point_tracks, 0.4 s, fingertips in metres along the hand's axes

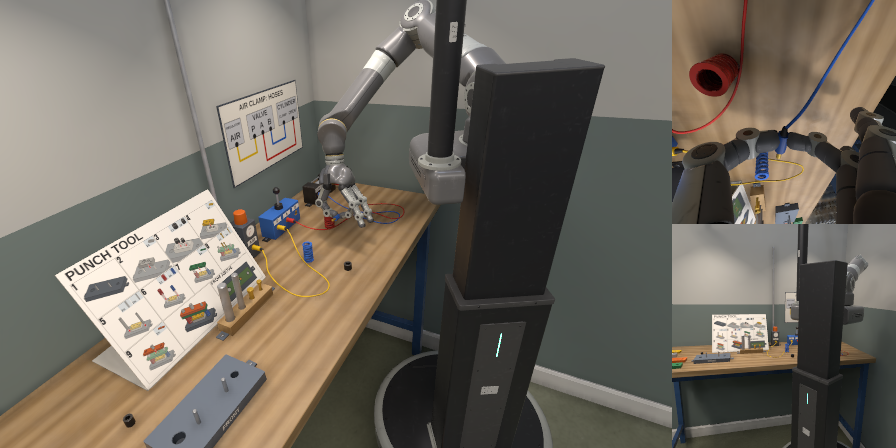R 11 -20 1258, 8 97 24, 86 5 -50, 6, tips 0 -17 156, 30 95 176, 0 12 158, -30 95 176. Base. Camera 693, -6 -87 -50
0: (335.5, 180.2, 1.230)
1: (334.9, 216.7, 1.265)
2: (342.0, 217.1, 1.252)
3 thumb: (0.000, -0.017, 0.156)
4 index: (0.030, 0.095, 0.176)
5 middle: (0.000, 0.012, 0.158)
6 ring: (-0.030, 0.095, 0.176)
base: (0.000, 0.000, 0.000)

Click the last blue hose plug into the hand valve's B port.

0: (323.0, 175.3, 1.291)
1: (321.7, 210.8, 1.316)
2: (324.6, 211.3, 1.299)
3 thumb: (0.000, 0.002, 0.144)
4 index: (0.030, 0.095, 0.177)
5 middle: (0.000, -0.017, 0.138)
6 ring: (-0.030, 0.095, 0.177)
